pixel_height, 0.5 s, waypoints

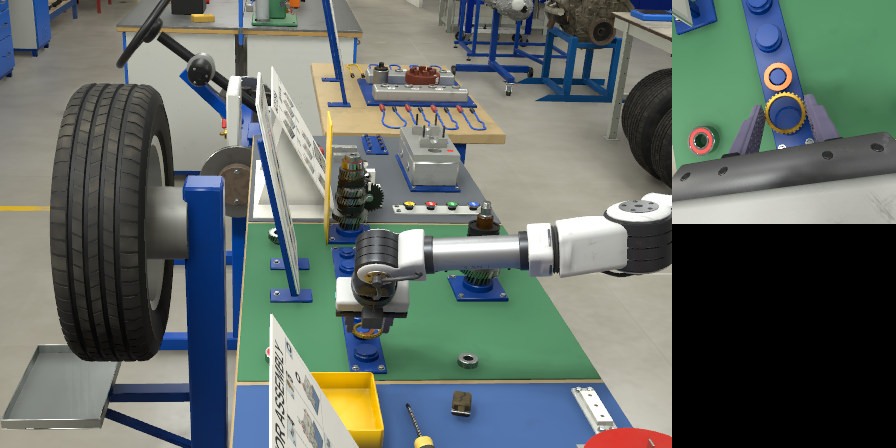R 78 687 1228, -1 82 58, 100 0 1, 48. Base. Camera 748, 1 38 92, 100 -4 0

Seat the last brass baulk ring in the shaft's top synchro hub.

R399233160500525501490 B500500500
